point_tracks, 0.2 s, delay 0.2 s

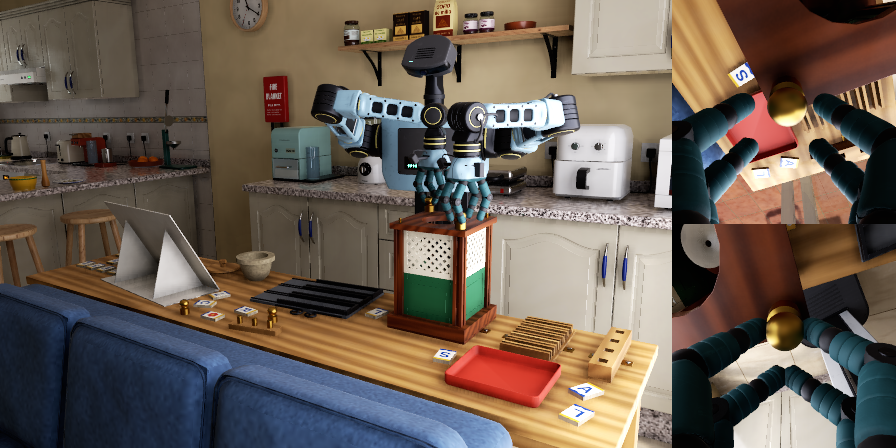R 266 -70 1568, 3 98 20, -61 -14 78, 20, tips 19 -17 130, 19 19 130, -19 6 126, -19 -5 126. L 295 -20 1323, 3 98 20, 85 -13 50, 39, tips 19 27 131, 19 -27 131, -19 -27 131, -19 27 131. Base. Camera 556, -2 -98 -20
0: (433.6, 152.8, 1.544)
1: (438.7, 198.1, 1.552)
2: (427.9, 196.5, 1.583)
3: (0.019, -0.017, 0.130)
4: (0.019, 0.019, 0.130)
5: (-0.019, 0.006, 0.126)
6: (-0.019, -0.005, 0.126)
10: (465.4, 161.6, 1.298)
11: (473.8, 212.6, 1.337)
12: (454.8, 215.7, 1.308)
13: (0.019, 0.027, 0.131)
14: (0.019, -0.027, 0.131)
15: (-0.019, -0.027, 0.131)
16: (-0.019, 0.027, 0.131)
base: (0.000, 0.000, 0.000)

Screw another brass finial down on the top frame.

0: (436.0, 153.5, 1.525)
1: (434.0, 199.3, 1.538)
2: (436.4, 197.9, 1.560)
3: (0.019, 0.002, 0.122)
4: (0.019, -0.012, 0.115)
5: (-0.019, -0.010, 0.117)
6: (-0.019, 0.011, 0.117)
10: (468.5, 160.7, 1.314)
11: (464.1, 210.4, 1.367)
12: (470.4, 215.1, 1.310)
13: (0.019, 0.028, 0.131)
